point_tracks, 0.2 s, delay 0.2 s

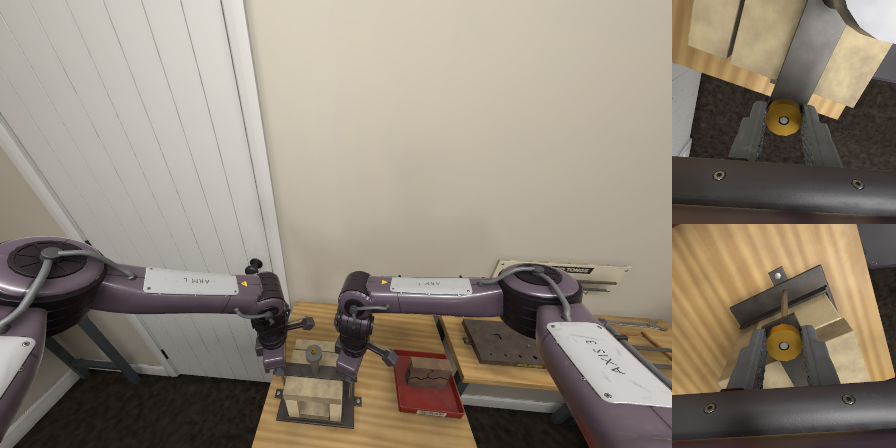R 44 390 595, 0 86 52, -42 47 -78, 29. L -153 381 609, -1 86 51, 19 50 -84, 29. Base. Camera 816, 0 -86 -51
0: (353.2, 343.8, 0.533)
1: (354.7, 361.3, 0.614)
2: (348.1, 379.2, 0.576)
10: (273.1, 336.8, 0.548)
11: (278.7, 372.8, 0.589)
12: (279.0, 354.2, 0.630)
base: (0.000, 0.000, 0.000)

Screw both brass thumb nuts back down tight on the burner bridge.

0: (352.8, 344.1, 0.533)
1: (357.2, 369.0, 0.598)
2: (344.5, 371.6, 0.592)
10: (273.0, 336.9, 0.548)
11: (273.6, 368.6, 0.598)
12: (284.4, 358.9, 0.620)
